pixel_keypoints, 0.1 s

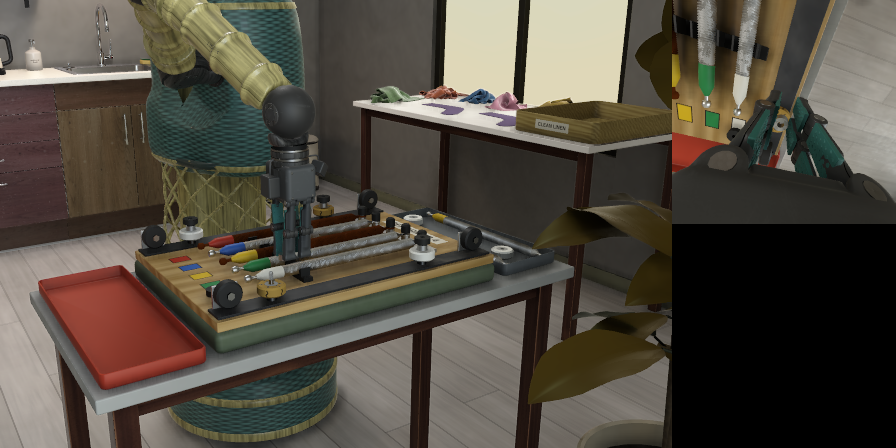R -76 38 1256, 0 95 30, 54 25 -81, 19. Base. Camera 556, -1 -96 -29

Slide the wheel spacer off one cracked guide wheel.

R468437515467535509472539521 B500500500
